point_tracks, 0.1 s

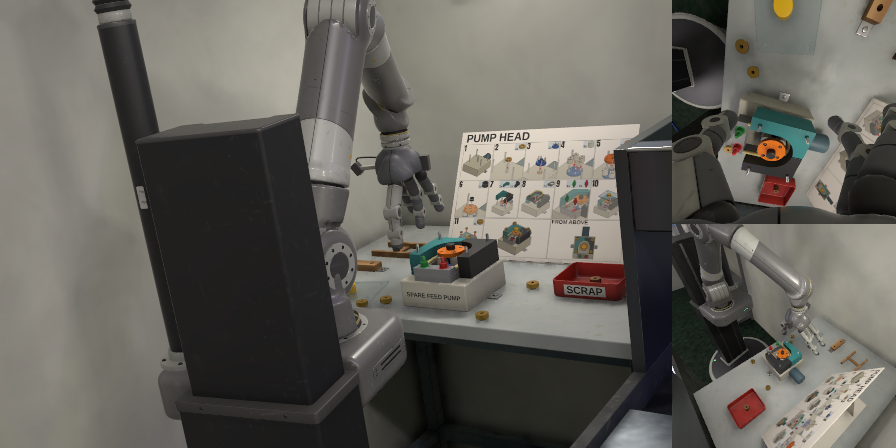R 150 10 1787, 17 96 24, 39 -29 87, 126, tips 0 -76 176, 30 124 157, 0 73 178, -30 124 157. Camera 597, -16 -96 -24
0: (399.2, 171.5, 1.759)
1: (396.2, 238.6, 1.723)
2: (418.7, 218.0, 1.851)
3: (0.000, -0.076, 0.176)
4: (0.030, 0.124, 0.157)
5: (0.000, 0.073, 0.178)
6: (-0.030, 0.124, 0.157)

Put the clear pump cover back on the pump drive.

0: (386.3, 172.8, 1.769)
1: (385.0, 237.8, 1.743)
2: (404.7, 220.4, 1.851)
3: (0.000, -0.064, 0.176)
5: (0.000, 0.062, 0.177)
6: (-0.030, 0.124, 0.158)
